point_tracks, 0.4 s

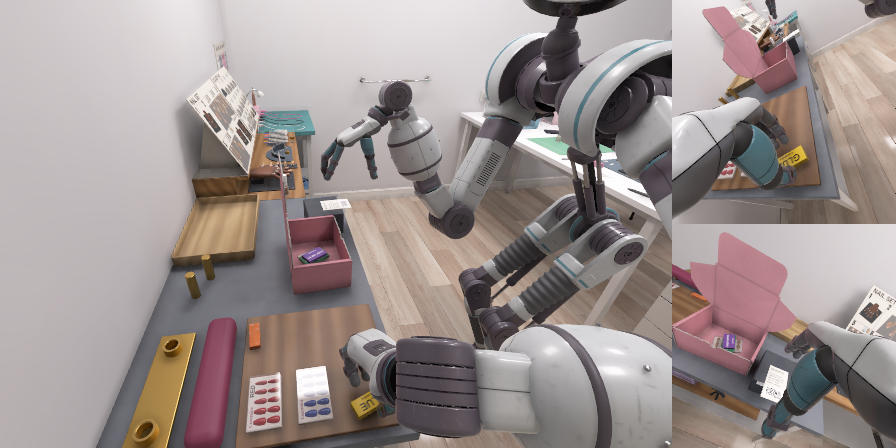R 45 -150 970, -5 90 43, -99 2 -16, 119, tips 21 -14 152, 30 130 154, 6 130 155. L 62 282 548, -2 82 56, 47 50 -72, 42, tips 22 -27 153, 30 -89 155, 6 -89 155. Base. Camera 1375, 0 -84 -54
0: (352.7, 132.4, 0.918)
1: (372.2, 173.2, 0.981)
2: (327.0, 173.2, 0.959)
3: (0.021, -0.014, 0.152)
4: (0.030, 0.130, 0.154)
5: (0.006, 0.130, 0.155)
10: (378.2, 345.9, 0.480)
11: (382.3, 405.6, 0.526)
12: (362.0, 373.6, 0.571)
13: (0.022, -0.027, 0.153)
14: (0.030, -0.089, 0.155)
15: (0.006, -0.089, 0.155)
base: (0.000, 0.000, 0.000)

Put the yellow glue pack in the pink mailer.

0: (352.7, 132.5, 0.918)
1: (372.2, 173.2, 0.981)
2: (326.9, 173.2, 0.959)
10: (379.8, 348.3, 0.484)
11: (384.1, 407.6, 0.529)
12: (362.9, 376.6, 0.572)
15: (0.006, -0.090, 0.155)
